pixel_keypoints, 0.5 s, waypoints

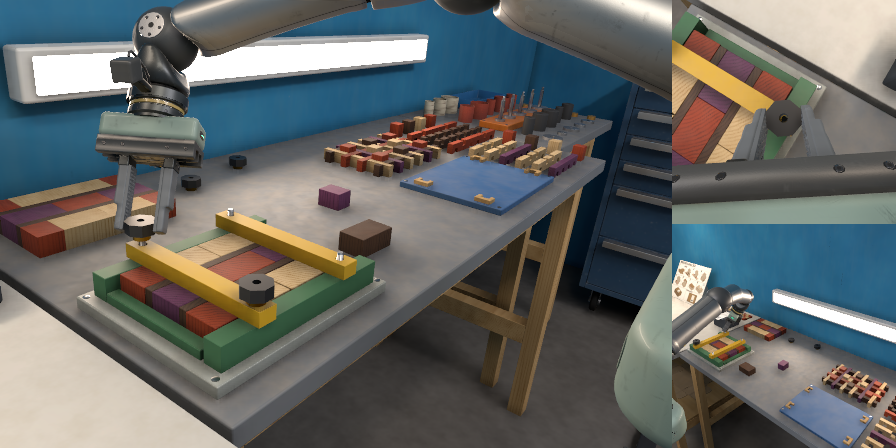R -220 -3 648, -7 98 -19, -100 -7 0, 32. Base. Camera 351, 7 -92 -38

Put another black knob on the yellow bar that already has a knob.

R336355499323507494292497511
